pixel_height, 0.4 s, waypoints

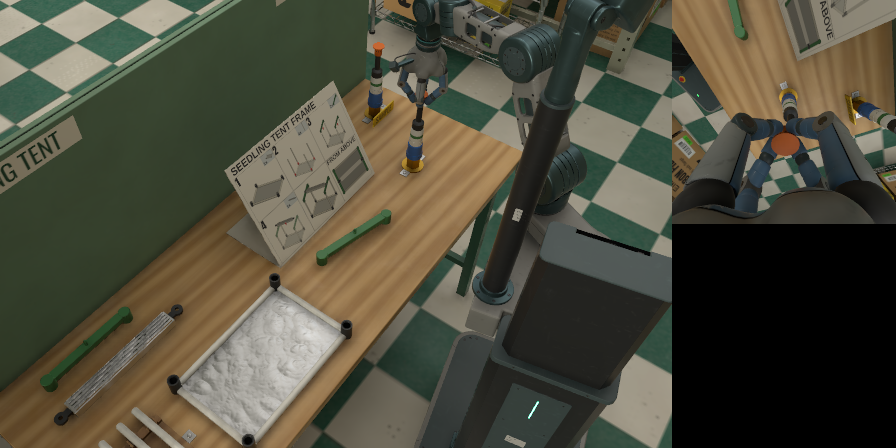R 223 1070 1307, 0 100 -1, 24 1 97, 15, tips 0 -15 156, 17 0 156, 0 19 157, -17 0 156. Base. Camera 1336, 0 77 64, 100 0 0

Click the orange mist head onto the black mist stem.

R421094262501500500485t500520488i471500481m500469480r529500481 B500500500
